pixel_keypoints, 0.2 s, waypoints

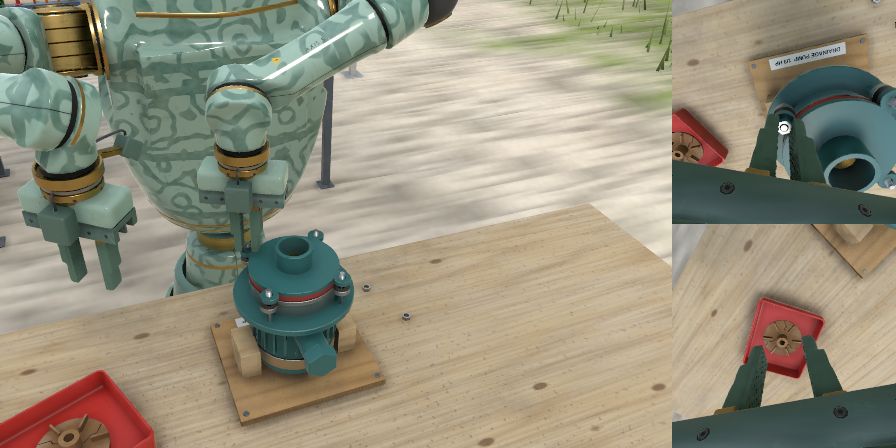R -287 59 723, -4 81 59, 96 19 -19, 36. L -124 24 852, -3 82 58, 100 7 -4, 12. Base. Camera 720, 4 -81 -58

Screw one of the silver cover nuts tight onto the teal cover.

R239446500239565500281579500 L407411500419525499405521501 B500500500
